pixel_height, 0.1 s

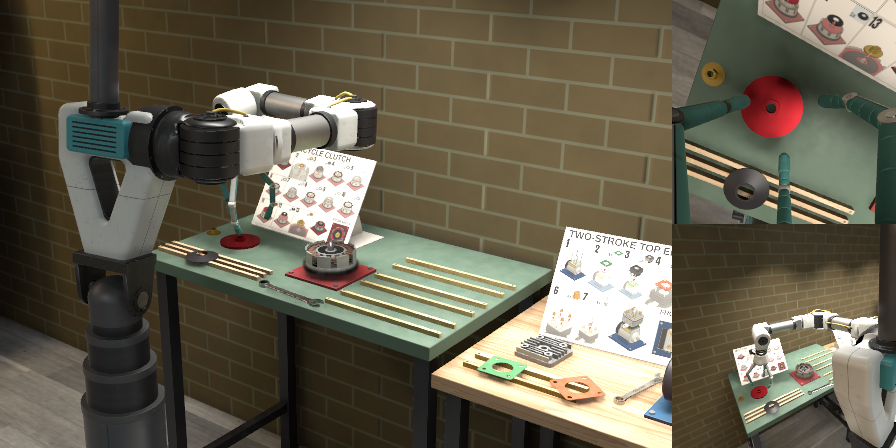R -225 761 2260, 4 98 18, 71 10 -69, 91, tips 0 -52 199, 45 26 199, -45 26 200. Camera 827, 0 32 95, 100 1 0

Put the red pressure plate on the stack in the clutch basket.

R238223047481499505499t500500500i500500500m500500500
